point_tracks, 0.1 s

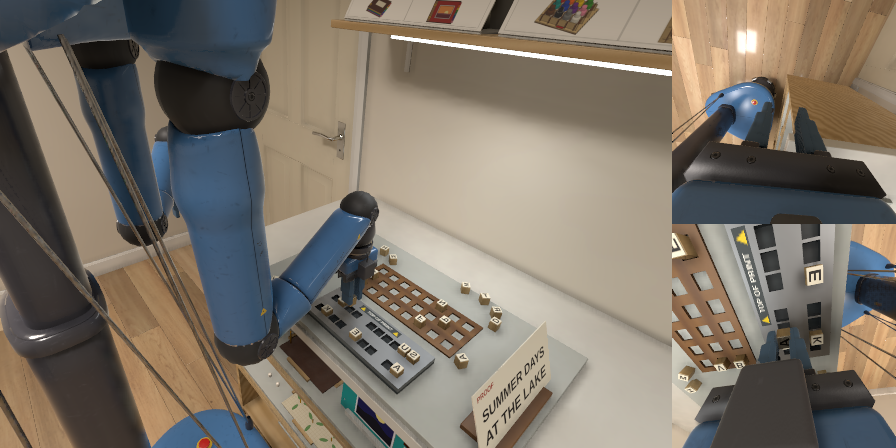R 36 164 882, -4 86 51, -75 31 -58, 19. L -468 -41 1180, -4 86 50, 75 -31 59, 34. Base. Camera 1502, 4 -86 -51
0: (354.3, 251.3, 0.821)
1: (356.8, 291.0, 0.893)
2: (344.5, 298.0, 0.871)
10: (175.7, 173.4, 1.119)
11: (190.8, 207.2, 1.196)
12: (173.6, 212.3, 1.164)
base: (0.000, 0.000, 0.000)

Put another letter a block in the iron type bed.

0: (354.2, 253.3, 0.824)
1: (353.8, 294.4, 0.891)
2: (347.4, 298.0, 0.879)
10: (175.8, 173.4, 1.119)
11: (190.9, 207.2, 1.196)
12: (173.6, 212.3, 1.164)
